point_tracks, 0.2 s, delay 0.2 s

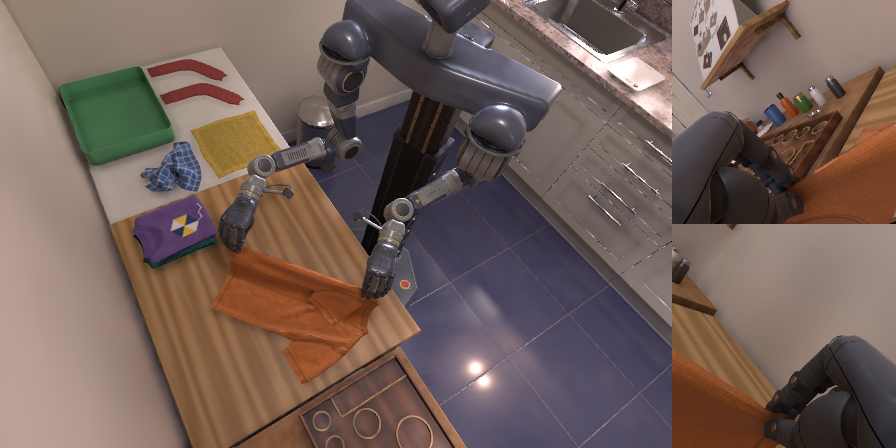R -275 66 1149, -25 89 39, -20 34 -92, 0, tips 15 38 125, 21 51 126, 6 50 126, -12 47 122, -27 49 109. L 82 184 1112, -25 89 39, 21 -34 92, 0, tips 15 -38 125, 21 -53 126, 6 -53 127, -12 -47 122, -27 -49 109. Base. Camera 1945, 10 -54 -84
0: (243.9, 207.9, 1.102)
1: (238.2, 245.1, 1.158)
2: (235.2, 248.0, 1.139)
3: (0.015, 0.038, 0.125)
4: (0.021, 0.051, 0.126)
5: (0.006, 0.050, 0.126)
6: (-0.012, 0.047, 0.122)
7: (-0.027, 0.049, 0.109)
10: (378.4, 252.8, 1.066)
11: (365.8, 289.1, 1.121)
12: (364.8, 292.7, 1.103)
13: (0.015, -0.038, 0.125)
14: (0.021, -0.053, 0.126)
15: (0.006, -0.053, 0.127)
16: (-0.012, -0.047, 0.122)
17: (-0.027, -0.049, 0.109)
base: (0.000, 0.000, 0.000)

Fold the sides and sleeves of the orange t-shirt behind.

0: (249.0, 205.8, 1.136)
1: (242.9, 242.3, 1.190)
2: (240.1, 244.9, 1.172)
3: (0.020, 0.073, 0.107)
4: (0.019, 0.030, 0.116)
5: (0.005, 0.039, 0.120)
6: (-0.012, 0.048, 0.122)
7: (-0.027, 0.050, 0.109)
10: (379.5, 249.2, 1.100)
11: (367.1, 284.9, 1.154)
12: (366.2, 288.3, 1.135)
13: (0.019, -0.075, 0.107)
14: (0.019, -0.030, 0.116)
15: (0.005, -0.041, 0.120)
16: (-0.012, -0.048, 0.122)
17: (-0.028, -0.049, 0.109)
